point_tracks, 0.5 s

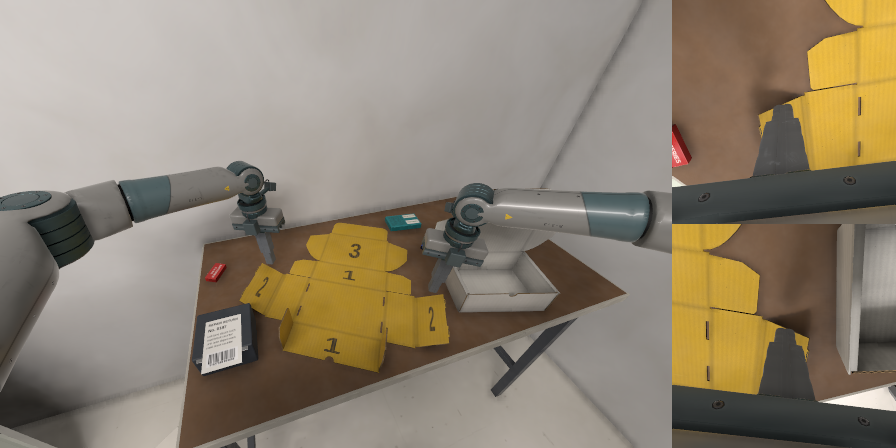R 256 163 683, -9 78 62, 97 20 -12, 0. L -192 101 763, 9 81 59, 97 6 -23, 0. Base. Camera 613, 0 -79 -61
0: (449.1, 252.6, 0.609)
1: (428.8, 284.3, 0.684)
2: (436.6, 286.1, 0.682)
10: (258.8, 224.7, 0.692)
11: (272.6, 257.9, 0.760)
12: (266.3, 257.3, 0.765)
base: (0.000, 0.000, 0.000)

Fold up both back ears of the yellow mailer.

0: (426.2, 252.2, 0.656)
1: (414.9, 282.7, 0.731)
2: (422.3, 283.7, 0.727)
10: (279.8, 230.2, 0.725)
11: (286.8, 260.9, 0.797)
12: (280.6, 259.7, 0.800)
